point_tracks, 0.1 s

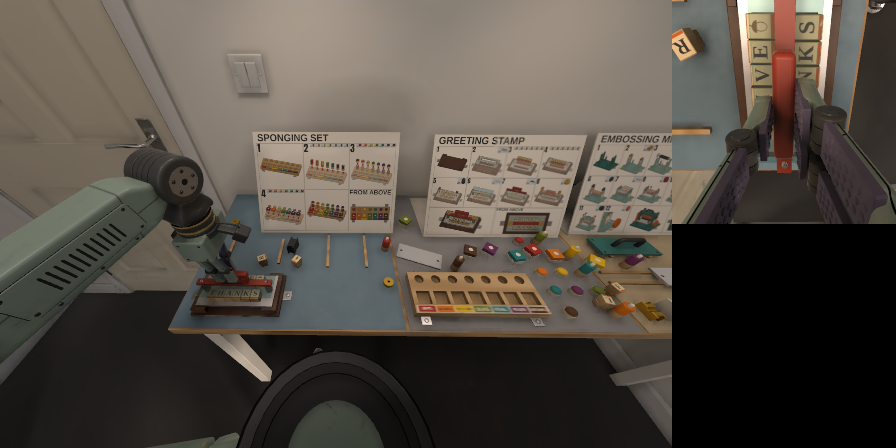R -239 104 493, 0 70 72, -2 72 -70, 14. Base. Head 0 46. Camera 539, 0 -70 -72
0: (203.1, 234.0, 0.407)
1: (229.1, 263.5, 0.505)
2: (223.5, 276.9, 0.481)
base: (0.000, 0.000, 0.000)
head: (-0.001, 0.799)

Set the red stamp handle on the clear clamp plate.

0: (204.5, 236.1, 0.411)
1: (229.5, 266.3, 0.507)
2: (225.1, 277.0, 0.488)
